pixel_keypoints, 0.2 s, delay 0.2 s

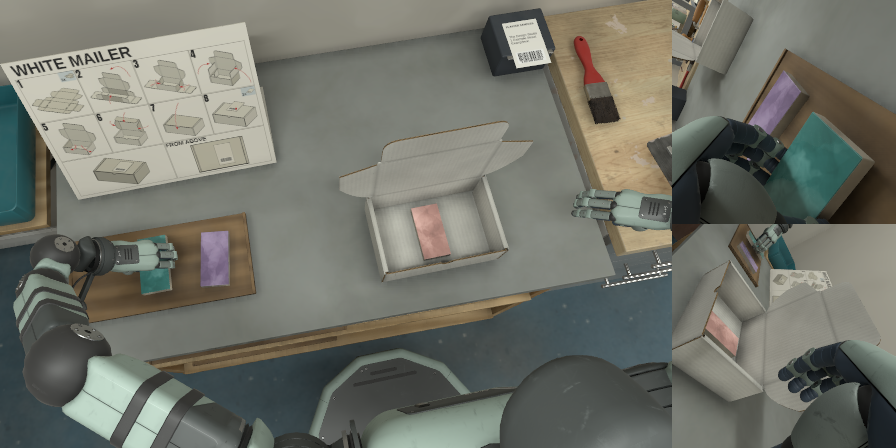R 445 -13 869, -21 1 98, -95 -24 -20, 67, tips 12 -1 105, 18 79 105, 3 79 106, -10 80 102. L -352 80 991, -2 18 98, -99 15 -5, 49, tips 13 -9 105, 18 -71 105, 3 -71 105, -10 -71 102. Base. Camera 1006, -1 -31 -95

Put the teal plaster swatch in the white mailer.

R817485499t500500500i500500500m500500500r500500500 L305532421313549431343541430t501475495i500516498m500509498r500503500 B500500500
